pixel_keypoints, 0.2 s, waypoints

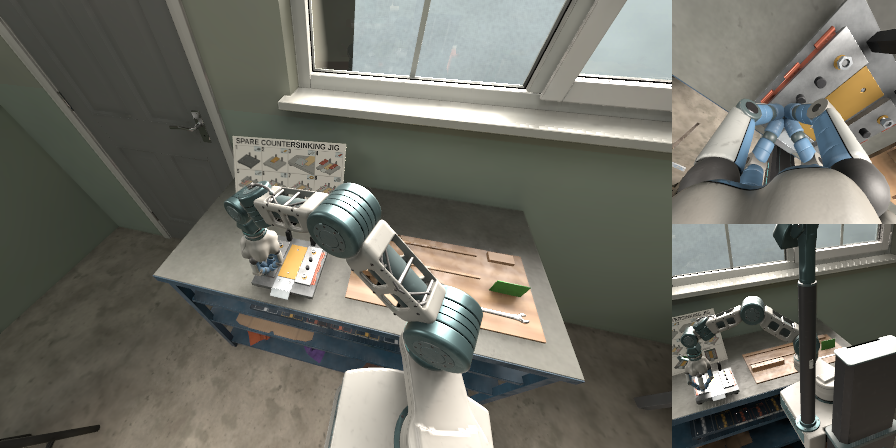R -213 130 780, 0 67 74, 97 19 -17, 5, tips 0 -12 158, 12 0 158, 0 12 157, -12 0 158. Base. Camera 728, 0 -67 -74

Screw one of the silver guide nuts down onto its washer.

R423526502430560501434562503t500501499i496500498m500497498r504500498 B500500500
